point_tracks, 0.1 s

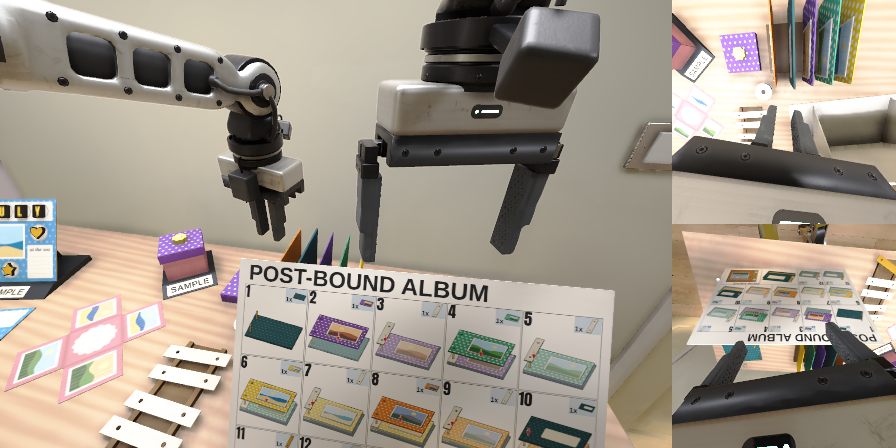R 87 14 239, 0 87 49, -100 5 -8, 110. L -104 8 449, 0 81 59, 88 28 -38, 22. Base. Camera 1275, 0 -87 -49
0: (470.5, 82.5, 0.180)
1: (508.5, 235.8, 0.245)
2: (361.4, 243.4, 0.234)
10: (257.8, 157.4, 0.378)
11: (280.3, 232.0, 0.441)
12: (259.6, 224.5, 0.457)
base: (0.000, 0.000, 0.000)

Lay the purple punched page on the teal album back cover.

0: (470.7, 82.5, 0.180)
1: (508.7, 235.9, 0.245)
2: (361.5, 243.4, 0.234)
10: (284.8, 179.7, 0.401)
11: (302.9, 245.0, 0.470)
12: (280.9, 239.0, 0.481)
